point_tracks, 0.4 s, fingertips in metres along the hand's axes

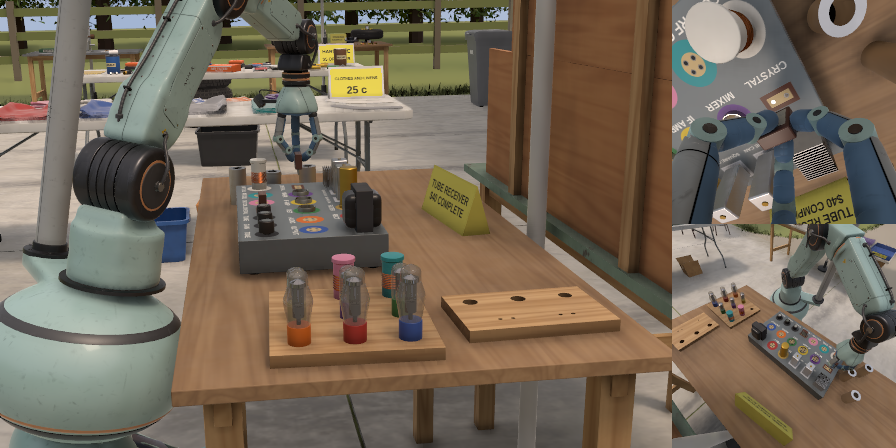R -84 -150 1823, 1 97 24, 80 -15 58, 13, tips 0 -14 145, 13 7 144, -13 8 145. Base. Camera 459, -2 -97 -26
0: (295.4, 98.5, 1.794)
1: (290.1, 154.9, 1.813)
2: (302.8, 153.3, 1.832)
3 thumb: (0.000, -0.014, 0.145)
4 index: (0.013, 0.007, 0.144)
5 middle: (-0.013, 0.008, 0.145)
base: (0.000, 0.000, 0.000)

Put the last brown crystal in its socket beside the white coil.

0: (295.3, 108.4, 1.799)
1: (292.5, 164.2, 1.823)
2: (300.1, 163.2, 1.834)
3 thumb: (0.000, -0.004, 0.139)
4 index: (0.004, 0.001, 0.140)
5 middle: (-0.002, -0.002, 0.138)
